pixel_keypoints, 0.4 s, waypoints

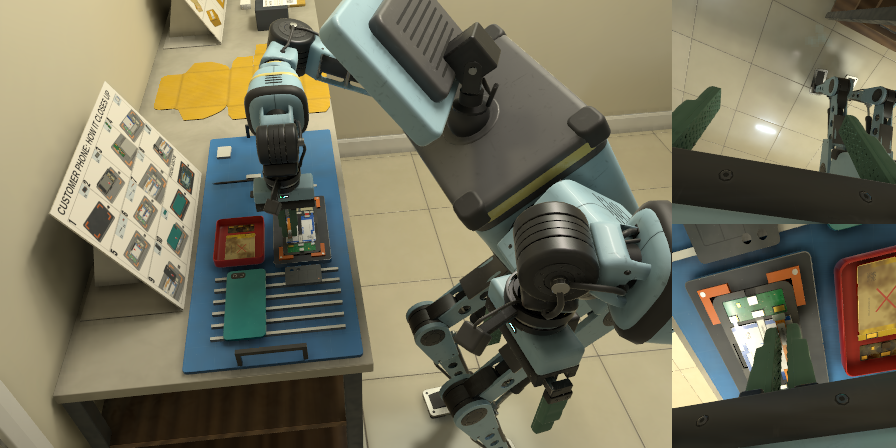R -94 11 1158, 4 73 68, -100 9 -4, 7. L 210 178 673, 4 73 68, -27 -64 72, 110. Base. Camera 1662, -4 -73 -68

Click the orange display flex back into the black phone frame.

R447443507459512506448512506 L697629500 B500500500
